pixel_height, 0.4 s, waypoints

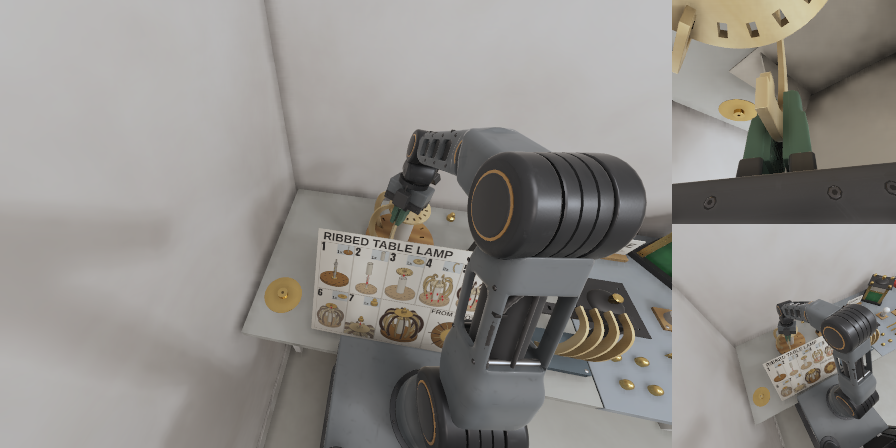R 161 511 421, -17 96 -21, 76 0 -65, 4. Base. Camera 737, 0 79 62, 100 0 0

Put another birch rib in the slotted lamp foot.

R393221201500500500496 B499500500
